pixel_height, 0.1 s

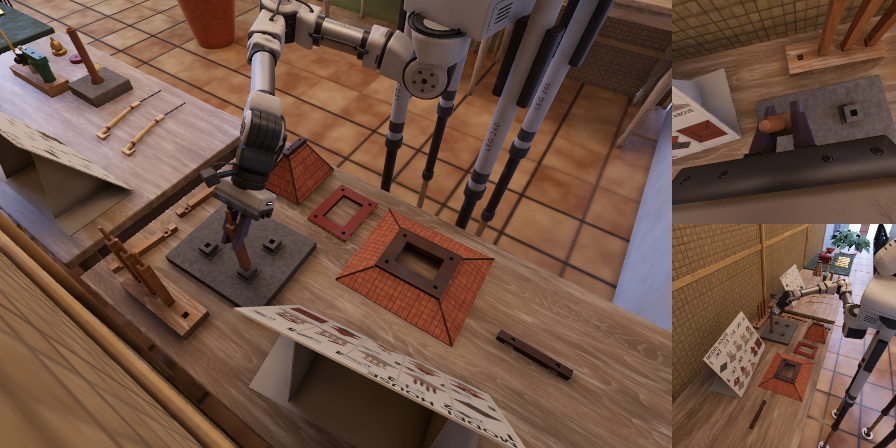R -203 607 441, -33 81 -49, -84 -1 55, 17. Base. Camera 776, 0 78 62, 100 0 0

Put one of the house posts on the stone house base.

R232241163500500500483 B500500500
